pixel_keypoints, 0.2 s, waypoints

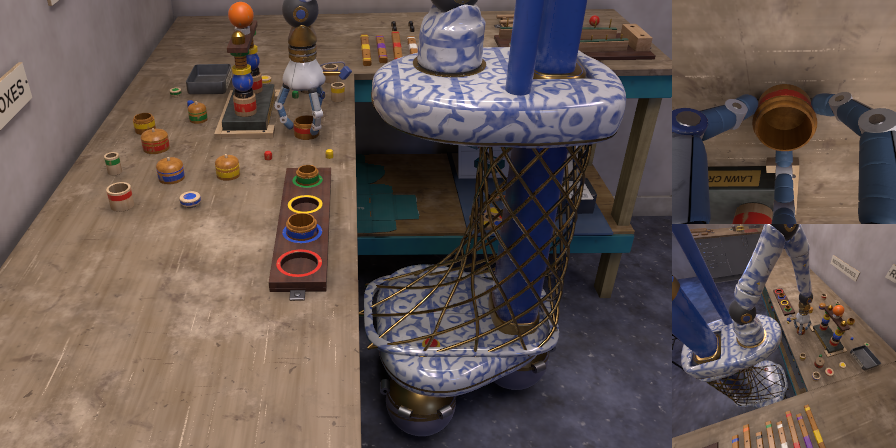R -66 -228 1524, 3 84 55, -52 48 -71, 55, tips 0 -35 147, 31 18 147, -31 18 147. Base. Camera 1517, -2 -83 -55

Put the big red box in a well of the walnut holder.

R467271500475342493464353507t500516494i480489492m520488491
